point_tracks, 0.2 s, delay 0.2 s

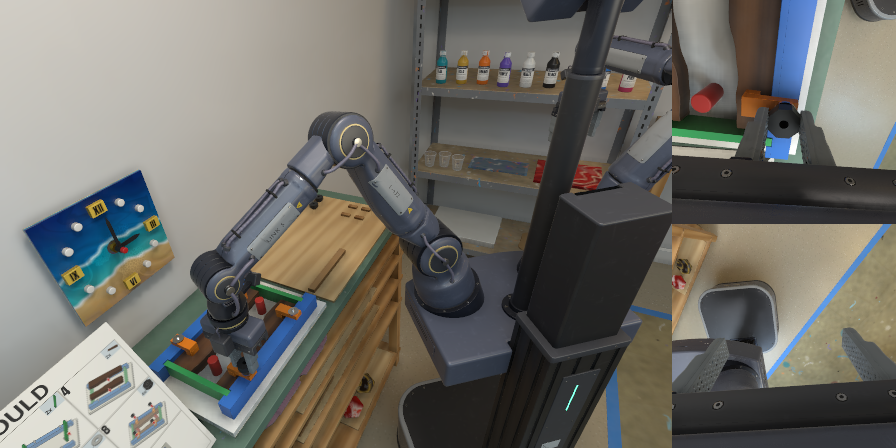R 661 -250 1096, 7 83 56, 98 -17 12, 110. L -177 269 761, 7 83 56, 91 18 -38, 29. Base. Camera 1591, -7 -83 -56
0: (583.0, 90.1, 1.029)
1: (549.9, 136.9, 1.088)
2: (591.8, 130.3, 1.104)
10: (230.2, 319.1, 0.694)
11: (254.0, 365.6, 0.752)
12: (233.7, 357.6, 0.771)
base: (0.000, 0.000, 0.000)

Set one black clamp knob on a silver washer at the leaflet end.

0: (583.0, 90.0, 1.029)
1: (549.8, 136.9, 1.088)
2: (591.7, 130.3, 1.104)
10: (229.9, 319.2, 0.695)
11: (256.7, 367.6, 0.749)
12: (230.9, 356.0, 0.775)
base: (0.000, 0.000, -0.001)
